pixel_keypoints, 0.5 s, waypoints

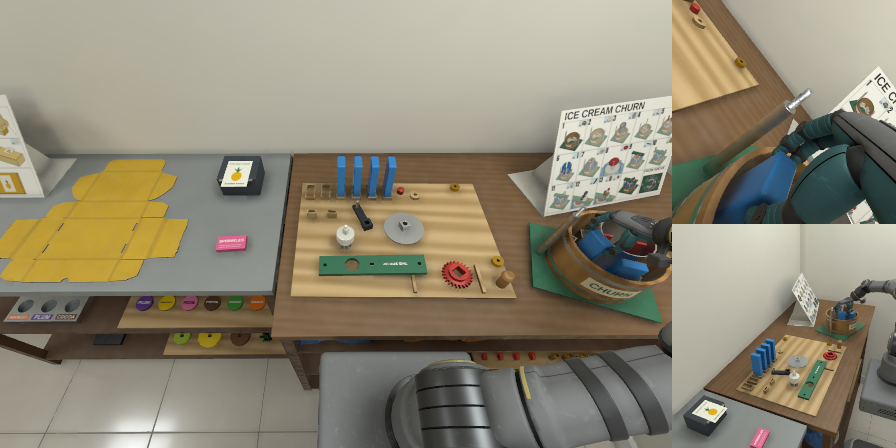R 590 36 665, -1 52 86, -17 -84 51, 43, tips 13 11 105, 21 66 105, 5 66 105. Base. Head 0 52. Camera 1542, 0 -61 -79

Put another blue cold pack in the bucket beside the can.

R804485520763542523751514511t502523496i499489498m500490498 B500500500 E499500
